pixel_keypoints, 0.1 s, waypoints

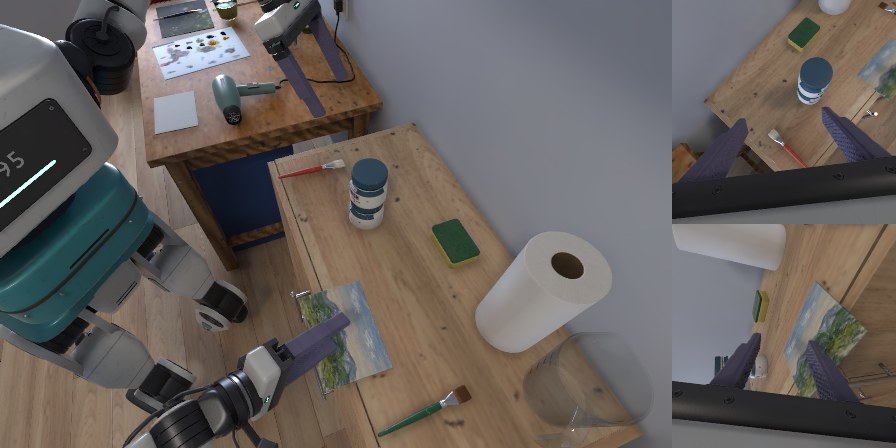R -3 187 610, 71 -27 65, -27 74 61, 66. L -12 -251 683, 46 63 62, -36 77 -52, 108. Camera 673, -2 -56 -83

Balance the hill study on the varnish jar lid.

R424743507490668503483695484 L459209501480331500504273500
